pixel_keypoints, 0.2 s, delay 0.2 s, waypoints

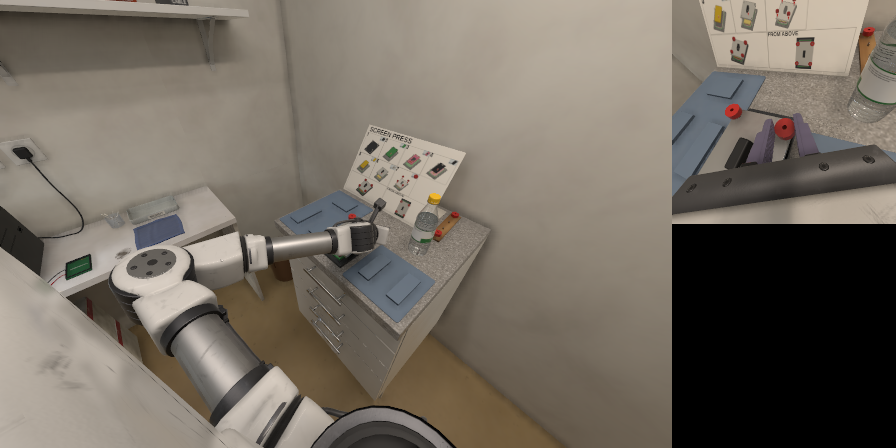R 120 14 721, 31 -7 95, 93 23 -28, 27. Base. Camera 556, 0 -77 -64

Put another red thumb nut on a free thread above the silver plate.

R530508524531501518542505523 B500500500
